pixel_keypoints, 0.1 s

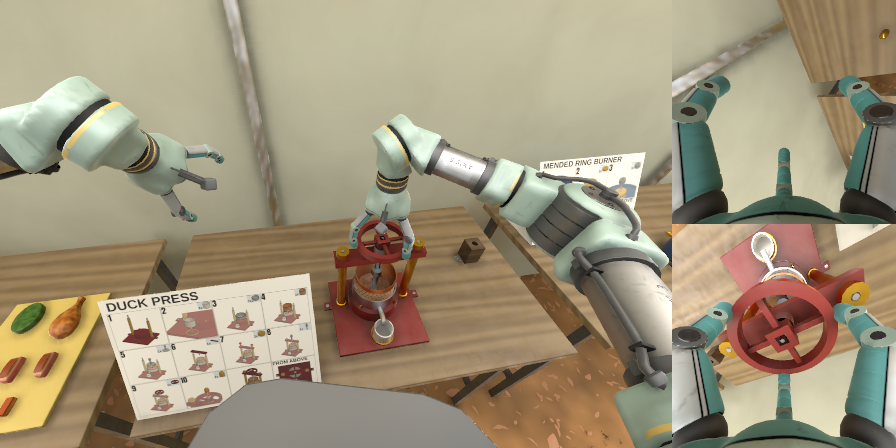R 108 31 619, 0 71 70, -69 -51 52, 116, tips 0 -68 148, 57 33 147, -56 33 147. L -292 -86 516, -11 8 99, 15 99 -6, 130, tips 0 74 147, 63 -36 147, -63 -36 147. Base. Head 6 44. Camera 739, 0 -72 -70

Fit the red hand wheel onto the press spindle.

R551463510565544515526502502t500517502i469486499m529486499 L315404499355491499347375500t500501500i500500500m500500500 B500500500 E500500
